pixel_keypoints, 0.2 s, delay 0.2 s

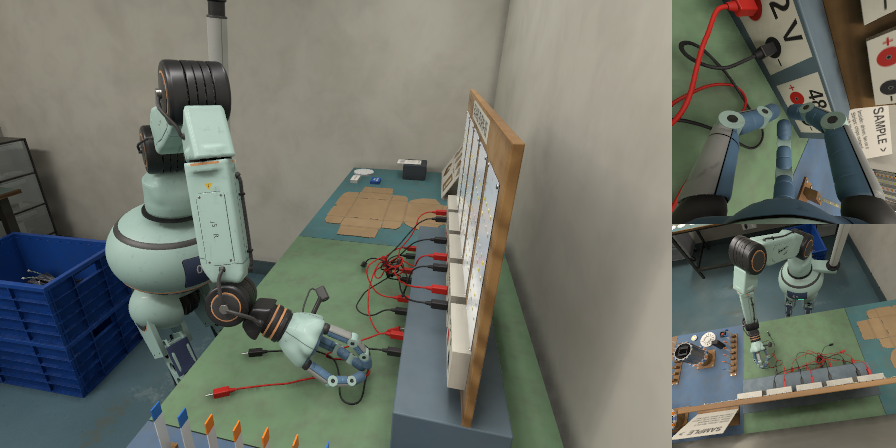R 42 250 663, 87 49 7, 11 -5 -99, 11, tips 0 -14 147, 11 7 146, -11 7 147. Base. Camera 556, -1 -92 -40

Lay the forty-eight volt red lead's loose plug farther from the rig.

R472603567526649568529657554t500494500i506503501m495503500 B500500500
